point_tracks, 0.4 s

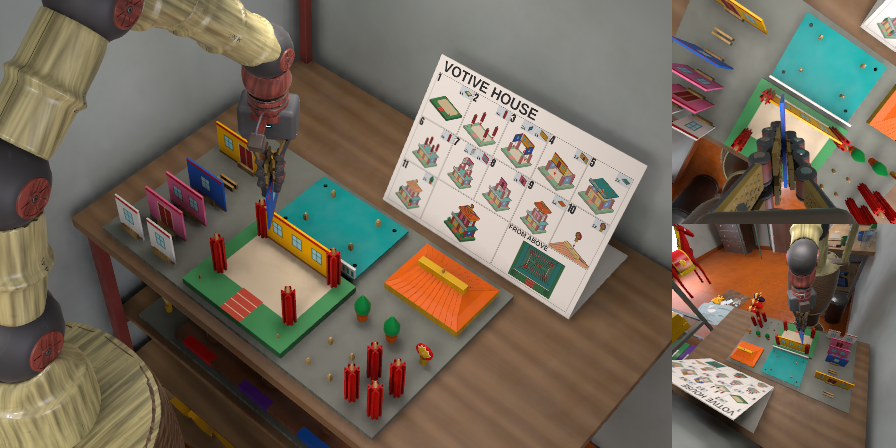R -106 -71 1739, -1 66 75, 99 11 -8, 3. Base. Camera 1461, 0 -66 -75
0: (268.6, 127.5, 1.649)
1: (264.6, 179.4, 1.740)
2: (278.2, 180.9, 1.738)
base: (0.000, 0.000, 0.000)

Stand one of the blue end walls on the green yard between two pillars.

0: (292.5, 154.6, 1.595)
1: (288.7, 205.3, 1.688)
2: (299.4, 209.9, 1.682)
